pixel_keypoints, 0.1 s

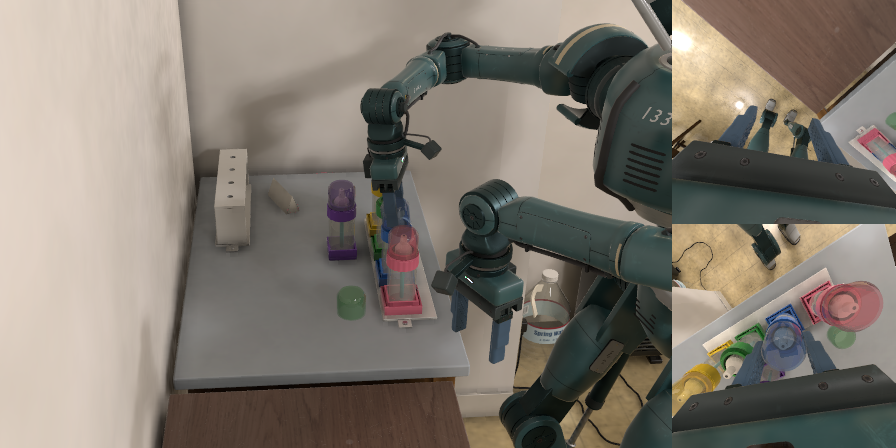R 109 -22 1636, 14 87 47, -23 49 -84, 52. L 198 159 1243, 1 86 51, -51 -43 74, 72. Base. Camera 962, 0 -86 -51

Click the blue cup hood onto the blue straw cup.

R556394499562470498557494503 L646560500
